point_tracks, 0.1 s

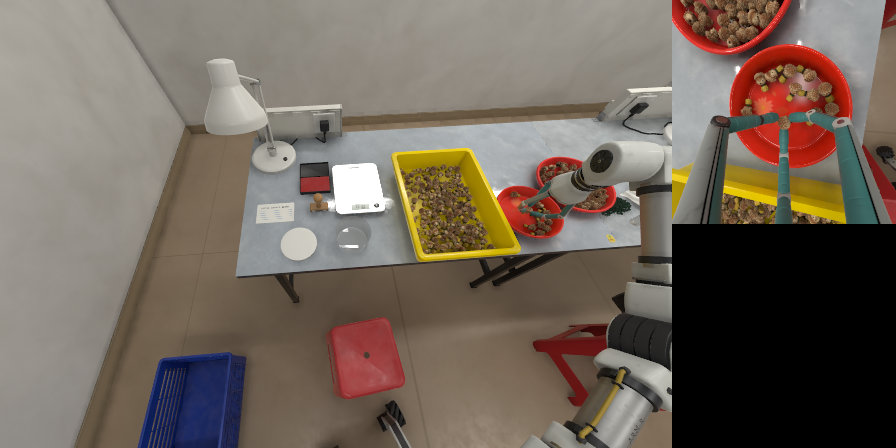R 619 -47 771, 12 28 95, -42 89 -20, 17, tips 0 -16 198, 13 8 199, -13 7 199. Base. Camera 697, 0 -50 -87
0: (556.7, 193.5, 0.657)
1: (529.8, 203.1, 0.775)
2: (526.8, 213.3, 0.768)
3: (0.000, -0.016, 0.198)
4: (0.013, 0.008, 0.199)
5: (-0.013, 0.007, 0.199)
base: (0.000, 0.000, 0.000)

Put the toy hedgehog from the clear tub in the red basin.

0: (570.5, 182.4, 0.616)
1: (540.4, 192.4, 0.736)
2: (536.3, 207.1, 0.725)
3: (0.000, -0.025, 0.198)
4: (0.021, 0.012, 0.199)
5: (-0.021, 0.012, 0.199)
